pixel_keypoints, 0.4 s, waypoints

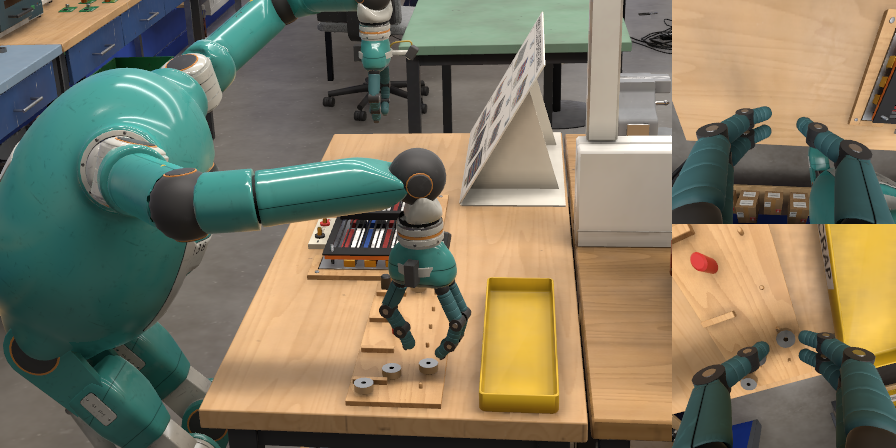R 120 156 1490, 8 92 38, 91 9 -41, 32, tips 0 -25 145, 12 24 146, -12 24 146. L 82 -224 2213, 5 92 39, -15 39 -91, 27, tips 0 23 146, 12 -21 147, -12 -22 146. Base. Camera 779, -6 -92 -39

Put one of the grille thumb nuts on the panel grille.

R585581507569697507609706506t500500500i500500500m500500500 L538241500539336499542324501t500500500i500500500m500500500 B500500500
